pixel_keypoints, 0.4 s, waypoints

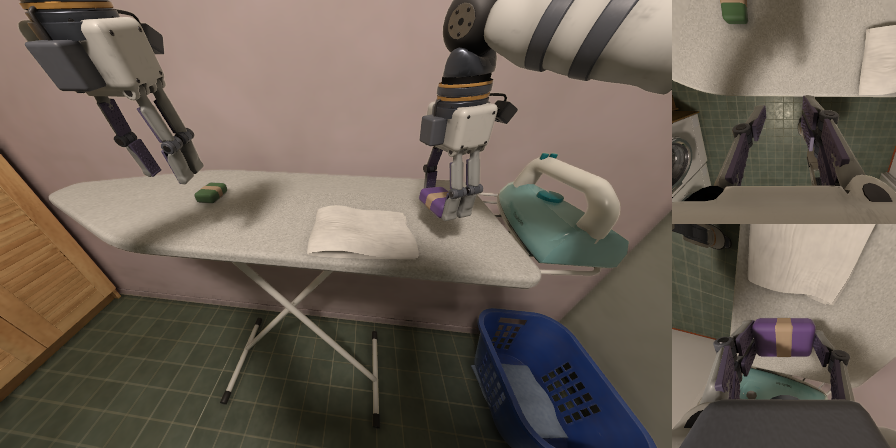R 185 -46 390, 11 80 59, -20 -56 80, 71. L -234 -84 309, 1 71 71, 99 7 -9, 46. Camera 1150, 0 -82 -58

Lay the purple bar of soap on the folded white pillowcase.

R540354530542479528537446511 L266248500
